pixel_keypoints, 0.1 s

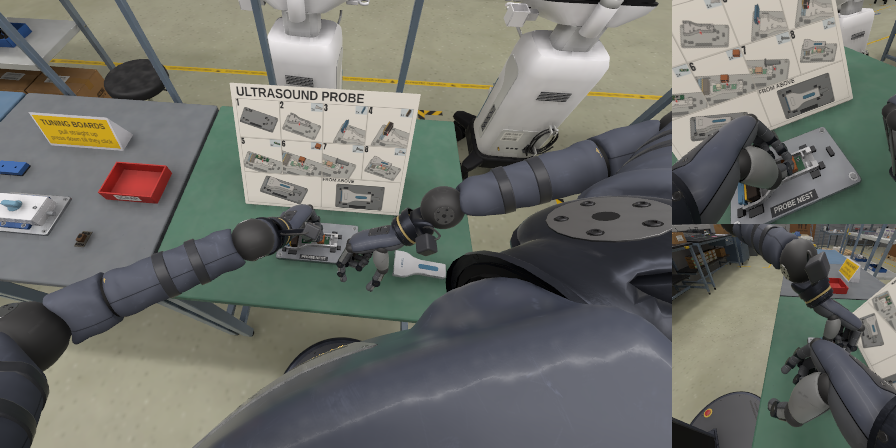R 43 116 578, -19 86 47, -94 -29 16, 25, tips 15 19 124, 15 75 125, 6 43 74, -10 41 66, -21 39 60. L -41 26 688, 41 47 78, -10 87 -47, 0, tips 15 -41 123, 17 -52 124, 7 -44 73, -10 -40 65, -21 -39 59. Base. Head -28 61. Camera 665, 0 -48 -88

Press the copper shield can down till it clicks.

R534508500531589499509577501t500499500i500500500m499500500r500500500l500500500 L457479509t500504502i499495502m499500501r500500501l500500501
